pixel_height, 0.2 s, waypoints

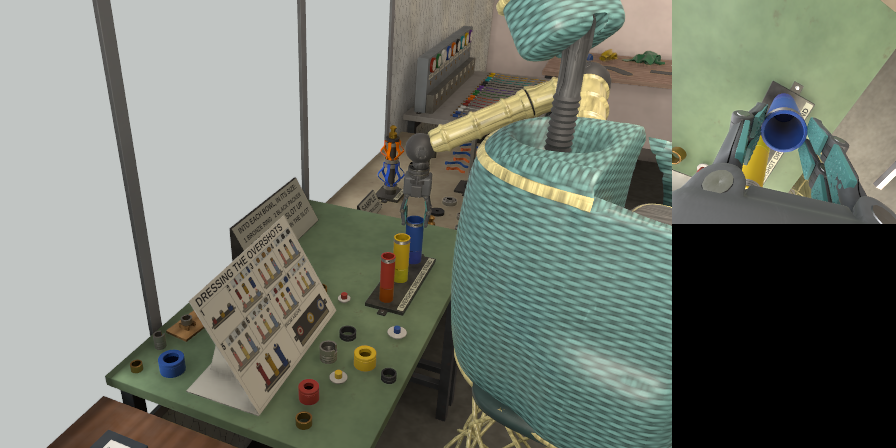R 247 900 1717, 0 100 1, 98 0 -22, 53. Base. Camera 1064, 0 47 88, 100 0 0

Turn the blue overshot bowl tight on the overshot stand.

R411208200499496500495
